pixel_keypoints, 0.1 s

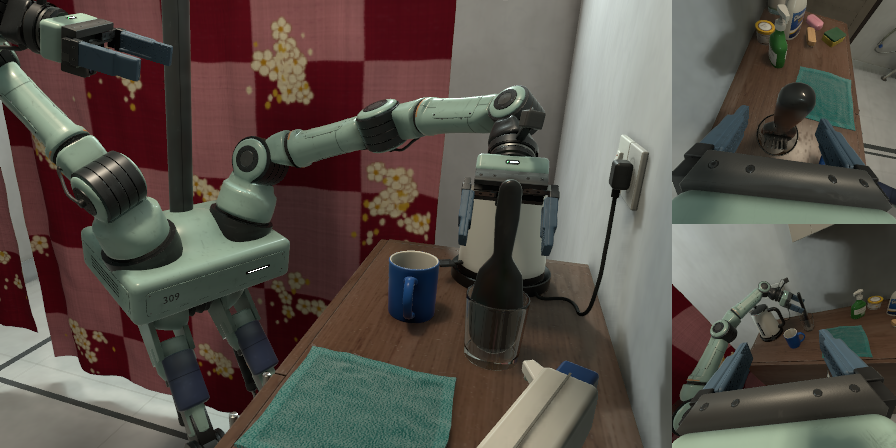R -259 -225 671, 96 28 4, -10 47 -88, 94. L 222 19 644, -25 85 -47, -95 -12 29, 94. Camera 400, 0 -95 -32

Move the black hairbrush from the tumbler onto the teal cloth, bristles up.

R227216500 L673414500637516492695526510
